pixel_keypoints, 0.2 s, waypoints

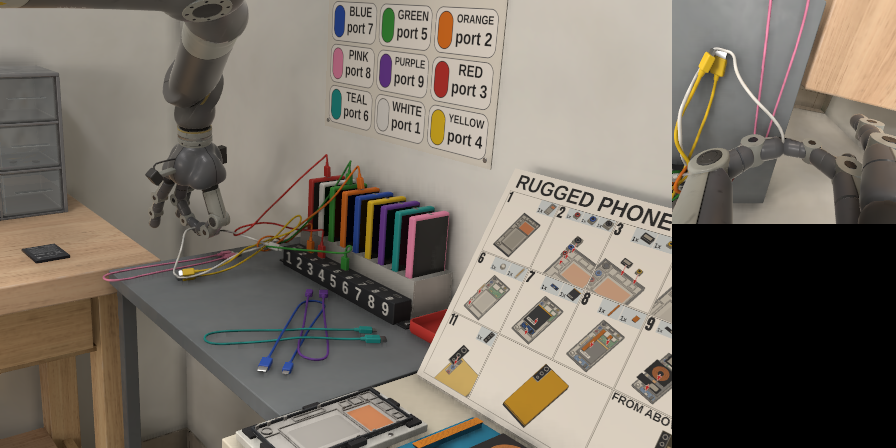R -253 13 1393, -5 89 46, -73 -35 59, 0, tips 0 -12 157, 30 95 176, 0 6 160, -30 94 176. Base. Camera 473, 4 -96 -29

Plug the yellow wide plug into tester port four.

R358419504364510504357504504t500509494i500500500m500486491r500501500 B500500500
